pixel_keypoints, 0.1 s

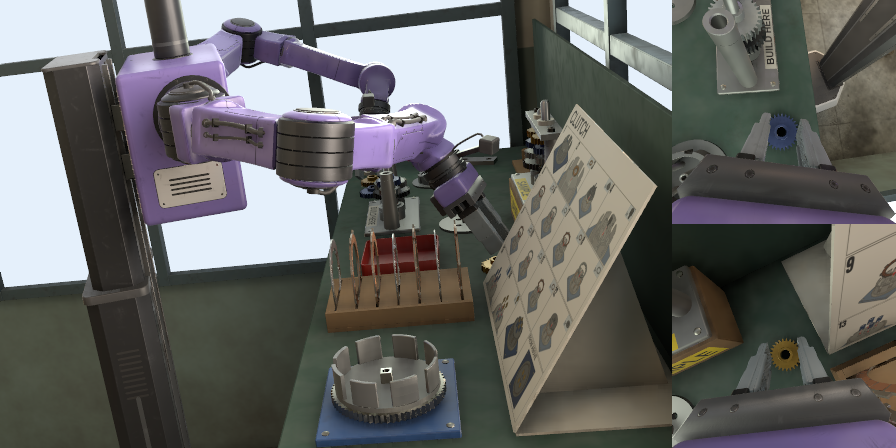R 253 23 1362, 60 79 7, -34 33 -88, 38. L 74 -110 1854, -7 97 -21, -93 1 36, 38. Base. Camera 1341, -13 -94 -30

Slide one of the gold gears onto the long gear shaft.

R614430500 L536346501521426501546424501 B500500500
